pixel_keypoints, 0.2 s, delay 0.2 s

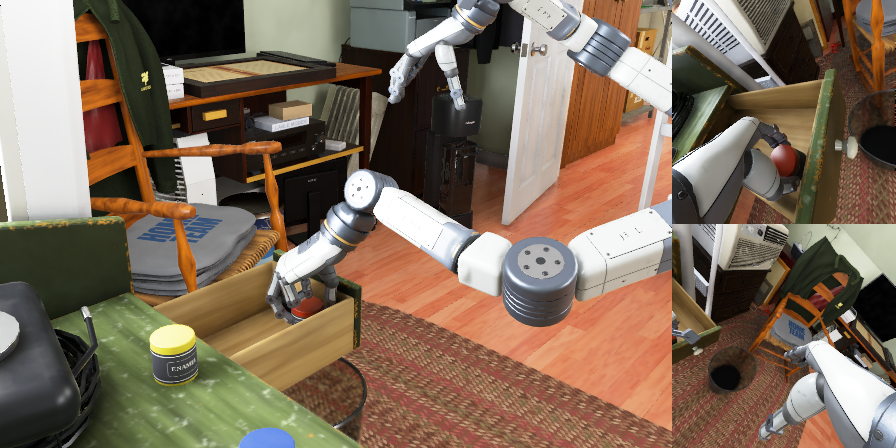R 153 -210 1096, -1 93 38, -87 -19 45, 96, tips 15 -12 123, 21 106 124, 4 106 125, -13 107 122, -28 104 102. L -45 133 993, 5 92 38, 100 -3 -5, 39, tips 15 -18 124, 24 -73 126, 6 -72 125, -10 -43 56, -22 -41 51. Camera 1217, 1 -93 -38

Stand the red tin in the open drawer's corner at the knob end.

R593203500 L464544509479649510460649508t502479496i499510498m500510496r500500500l500500500
